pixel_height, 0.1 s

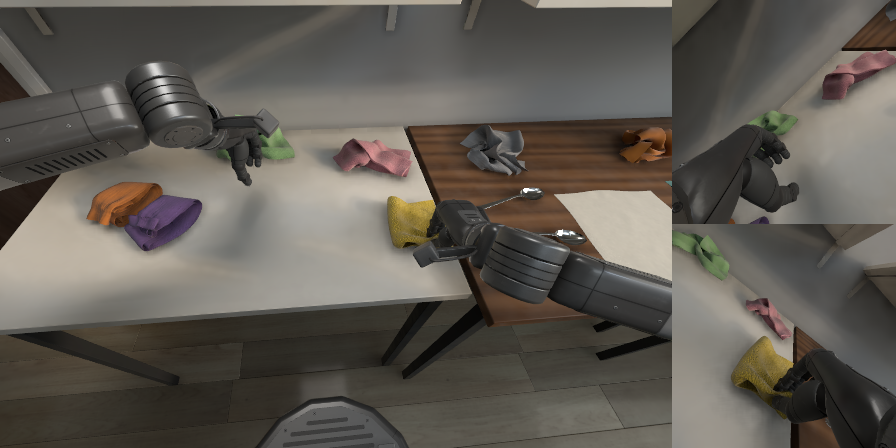R 201 432 308, 0 97 26, -1 -26 97, 1, tips 16 36 125, 22 53 126, 3 53 126, -13 47 121, -28 49 109. L -161 354 408, 0 100 5, -9 5 -99, 36, tips 15 -22 125, 21 -72 126, 4 -72 125, -12 -73 121, -27 -75 109. Base. Head -5 42. Camera 467, 1 79 61, 100 -1 0

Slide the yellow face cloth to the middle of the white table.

R434236035500500500499t502529487i497483493m501491495r500502501l500502501 L250169113500500500499t500500500i500500500m500500500r500500500l500500500 B500500500
